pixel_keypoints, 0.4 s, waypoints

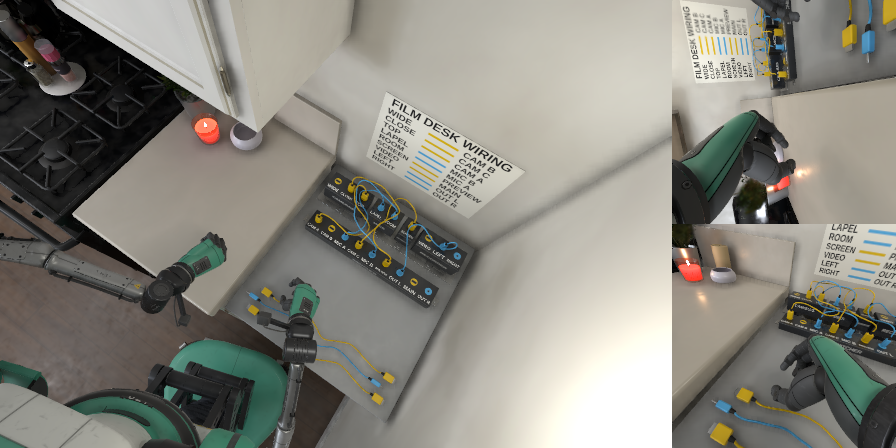R -132 186 935, -48 2 88, 50 -82 29, 15, tips 15 26 124, 15 68 125, 6 44 74, -10 40 66, -21 39 59. L -337 55 909, -30 -43 85, -94 28 -19, 10, tips 15 -29 124, 15 -64 126, 6 -44 74, -10 -40 66, -21 -39 59. Base. Camera 1028, 8 -35 -93

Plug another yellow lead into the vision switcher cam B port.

R462625550436612533442601531t500500500i499500500m500500500r500500499l500500500 L374565500371530501379527500i500500500m500500500r500499499l500500500 B500500500
